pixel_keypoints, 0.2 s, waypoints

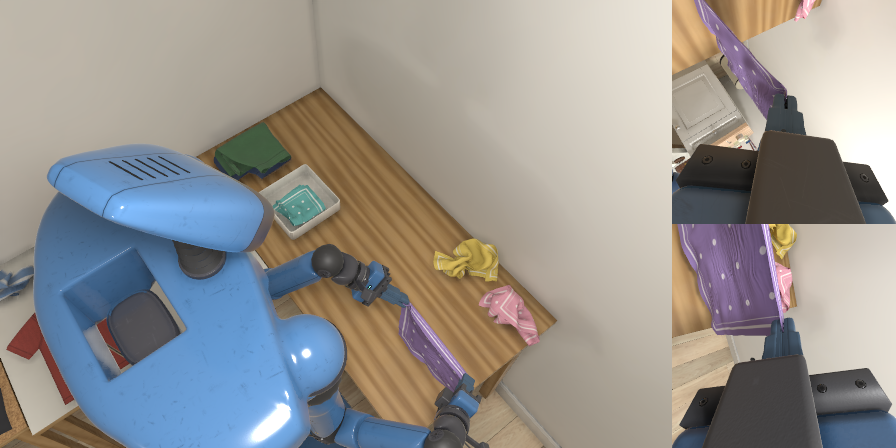R 296 358 1283, 40 -35 85, 47 -72 -52, 2. L 163 186 1390, 82 45 36, 57 -73 -38, 2. Base. Camera 2378, -5 -52 -85

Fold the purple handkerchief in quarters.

R616787499627739497630734500 L525583501566611503562617501 B500500500
